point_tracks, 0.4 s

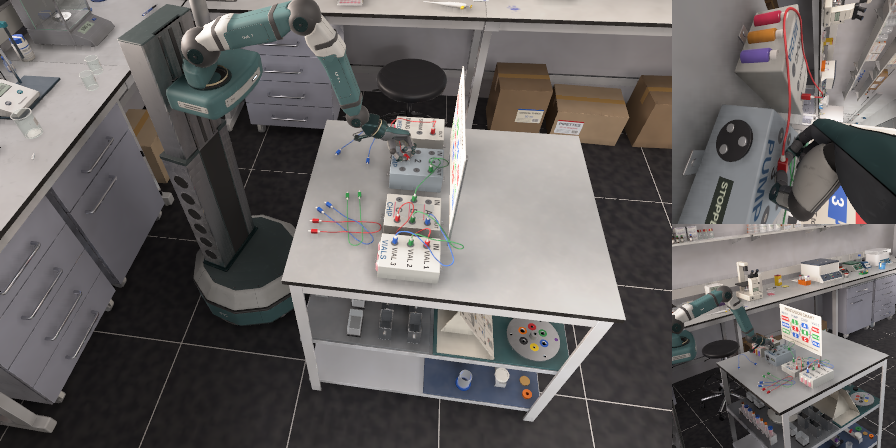R 250 -219 1612, 45 88 13, 82 -47 34, 3, tips 16 34 107, 18 57 108, 6 45 62. Base. Camera 1173, -5 -65 -76
0: (392.9, 126.8, 1.596)
1: (405.6, 160.2, 1.608)
2: (410.6, 157.4, 1.616)
3: (0.016, 0.034, 0.107)
4: (0.018, 0.057, 0.108)
5: (0.006, 0.045, 0.062)
base: (0.000, 0.000, 0.000)

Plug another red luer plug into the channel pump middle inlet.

0: (392.9, 126.9, 1.597)
1: (404.9, 160.7, 1.607)
2: (411.2, 157.2, 1.617)
3: (0.016, 0.030, 0.107)
4: (0.018, 0.061, 0.108)
5: (0.006, 0.046, 0.062)
